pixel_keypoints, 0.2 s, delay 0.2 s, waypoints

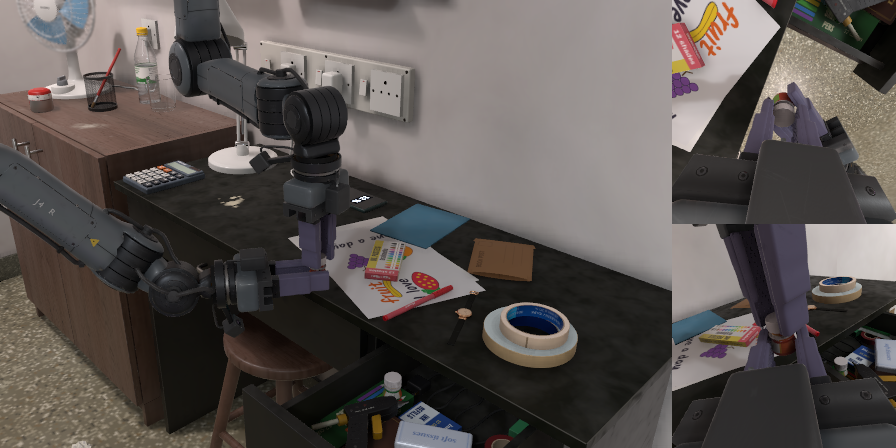R -25 75 974, 98 -8 17, 19 41 -89, 27. L -26 45 958, 1 91 41, -55 35 -76, 24. Base. Camera 660, 0 -91 -41

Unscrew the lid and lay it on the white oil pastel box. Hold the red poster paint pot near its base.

R402583500482568488484578513 L480428500483548508480538492 B500501500
